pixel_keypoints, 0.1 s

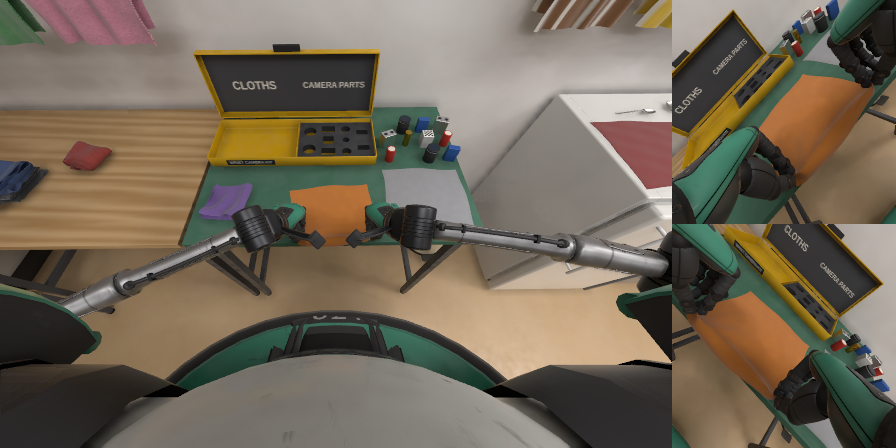R 94 26 583, 0 53 85, -25 -82 51, 0, tips 14 39 124, 20 49 125, 5 49 125, -13 47 122, -28 49 109. L -97 27 588, -1 52 85, -24 83 -51, 0, tips 14 -34 126, 21 -47 124, 8 -47 126, -13 -47 122, -27 -49 109. Base. Head 0 57. Camera 567, 0 -50 -87

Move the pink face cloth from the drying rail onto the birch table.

R542461490536511488534501489t504528487i499483492m500494497r500501500l500501500 L455465495461513492463504493t504464484i498515493m498509495r500500500l500500500
